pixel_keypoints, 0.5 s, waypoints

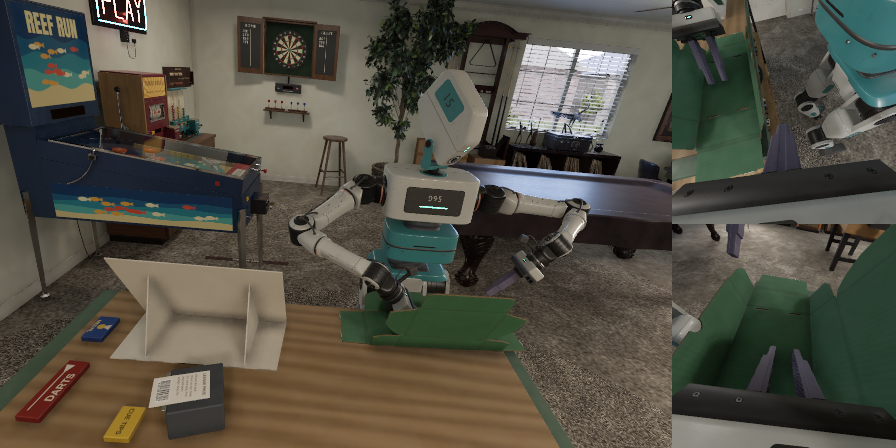R 285 322 1123, 67 68 30, 3 38 -92, 30. L 524 230 1263, -70 63 33, 11 -37 92, 0. Base. Camera 1548, 9 -92 -38

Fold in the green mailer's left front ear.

R567625505588654506593670506 L667584505634609504637616496 B500500500
